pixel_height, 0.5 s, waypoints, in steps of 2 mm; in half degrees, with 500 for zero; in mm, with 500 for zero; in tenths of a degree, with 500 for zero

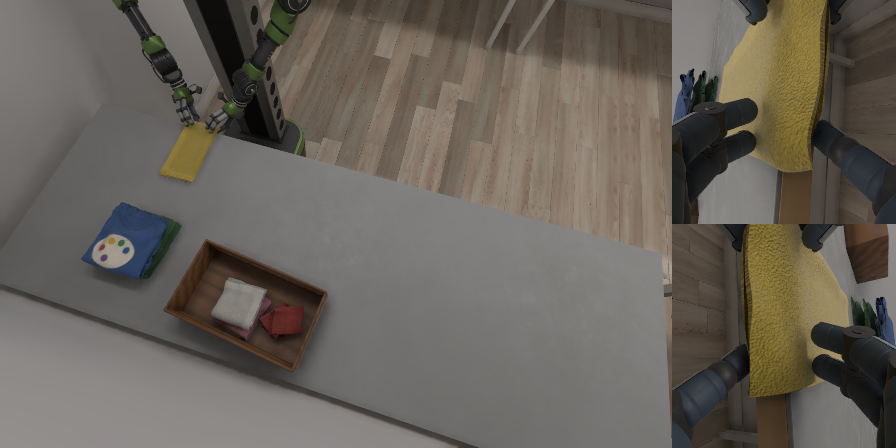R -572 1053 808, 29 35 -89, -11 -91 -40, 34, tips 0 -26 146, 12 26 147, -12 25 147. L -482 1053 780, -73 34 -59, 11 91 39, 33, tips 0 25 146, 12 -25 147, -12 -25 146. Base. Camera 1835, 1 94 34, 100 -1 0

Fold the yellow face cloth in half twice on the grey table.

R191122393499500500483t500509500i500491500m500491500 L213128393500500500481t500489500i500509500m500509500 B500500500
